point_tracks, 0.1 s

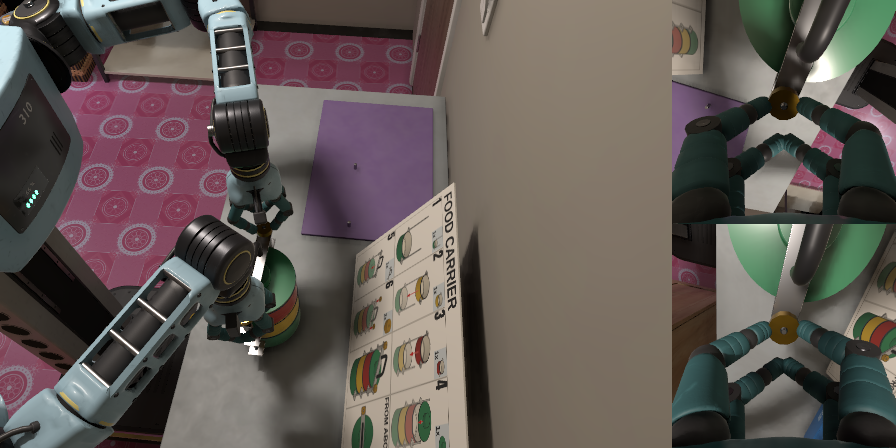R -138 153 762, 0 55 84, 99 -12 8, 19, tips 18 -17 130, 19 18 131, -19 4 127, -19 -5 127. L -127 -11 870, 0 55 83, -98 19 -12, 19, tips 19 18 129, 19 -18 130, -19 -5 127, -19 5 126. Base. Camera 916, 0 -55 -83
0: (229.4, 289.8, 0.661)
1: (230.0, 326.4, 0.760)
2: (255.9, 323.0, 0.763)
3: (0.018, -0.017, 0.130)
4: (0.019, 0.018, 0.131)
5: (-0.019, 0.004, 0.127)
6: (-0.019, -0.005, 0.127)
10: (251.0, 172.3, 0.770)
11: (249.7, 218.6, 0.868)
12: (272.2, 214.5, 0.873)
13: (0.019, 0.018, 0.129)
14: (0.019, -0.018, 0.130)
15: (-0.019, -0.005, 0.127)
16: (-0.019, 0.005, 0.126)
base: (0.000, 0.000, 0.000)

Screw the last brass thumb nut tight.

0: (226.8, 290.1, 0.663)
1: (232.6, 324.8, 0.763)
2: (248.4, 326.2, 0.762)
3: (0.019, 0.011, 0.115)
4: (0.019, -0.024, 0.104)
5: (-0.019, -0.023, 0.107)
6: (-0.019, 0.022, 0.106)
10: (253.2, 172.2, 0.771)
11: (255.8, 216.7, 0.871)
12: (269.8, 216.4, 0.871)
13: (0.018, -0.008, 0.116)
14: (0.019, 0.021, 0.105)
15: (-0.019, 0.023, 0.106)
16: (-0.019, -0.022, 0.106)
